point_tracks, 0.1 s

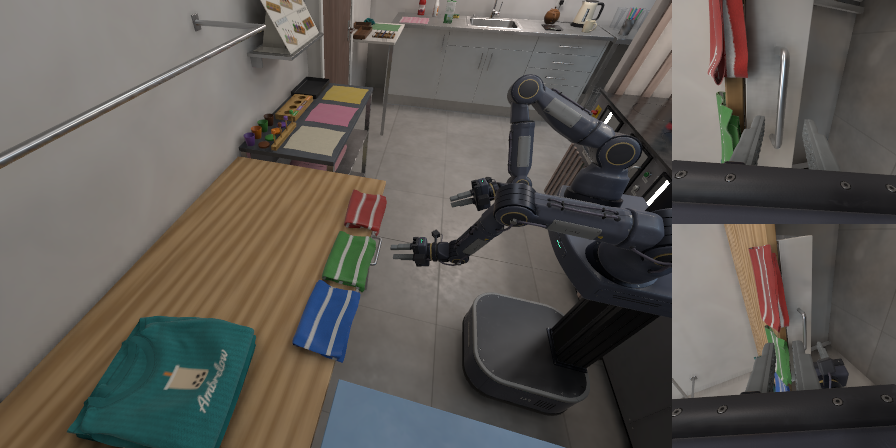R 444 -84 1161, -93 25 28, 36 74 56, 18. L 223 106 1166, -91 4 42, 30 75 59, 40. Base. Camera 1650, 0 -72 -69
0: (486.9, 191.8, 1.128)
1: (452.2, 196.7, 1.151)
2: (453.7, 204.5, 1.172)
10: (426.9, 251.0, 1.116)
11: (395.6, 256.4, 1.184)
12: (392.6, 245.5, 1.148)
base: (0.000, 0.000, 0.000)

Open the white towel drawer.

0: (486.7, 190.7, 1.129)
1: (452.0, 195.5, 1.151)
2: (453.5, 203.3, 1.173)
10: (423.6, 250.8, 1.125)
11: (392.6, 256.1, 1.192)
12: (389.7, 245.2, 1.156)
